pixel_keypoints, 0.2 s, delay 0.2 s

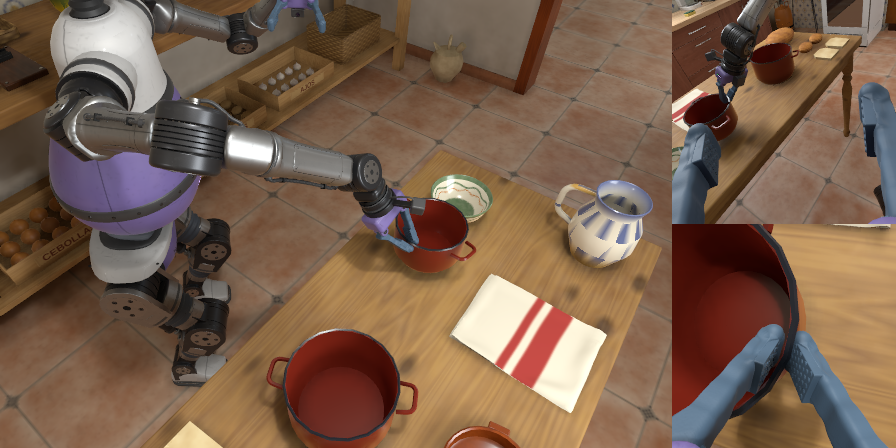R 149 37 984, 53 62 58, -60 76 -26, 3. L -89 -454 1089, 2 86 -51, -100 -1 -6, 100. Camera 868, 0 -68 -73

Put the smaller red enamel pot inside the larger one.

R543465490574515490569525492 L461154500
